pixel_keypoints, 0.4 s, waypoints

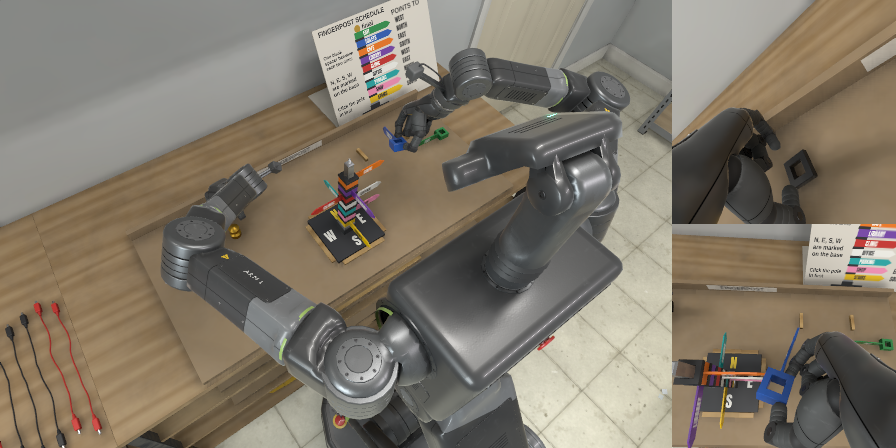R 147 -171 962, -32 83 45, -25 -53 81, 16, tips 17 25 107, 17 67 108, 6 45 63, -10 42 56, -22 42 51. L -285 -39 1164, -11 61 78, 72 59 -37, 27, tips 16 -18 107, 16 -76 108, 6 -44 74, -10 -40 66, -22 -39 59. Base. Camera 1004, 1 -53 -85

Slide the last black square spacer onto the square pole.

R554308432534387468528378449t501511495i502487494m500499501r500500500l500500500 L390431500401485499388468501t501499500i500500500m500500500r500500500l500500500 B500500500
